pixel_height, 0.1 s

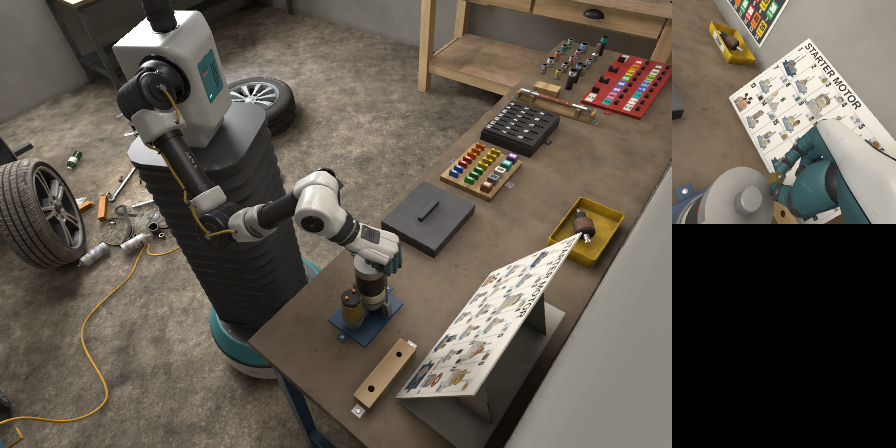R 33 770 578, 12 99 -2, 98 -12 -14, 1, tips 14 35 124, 16 58 125, 7 43 72, -10 40 64, -21 39 58. Base. Camera 970, -7 73 68, 100 10 0

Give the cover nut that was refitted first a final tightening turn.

R385265200497539501499t503518494i503484494m500500497r500500497l501500498 B500500500
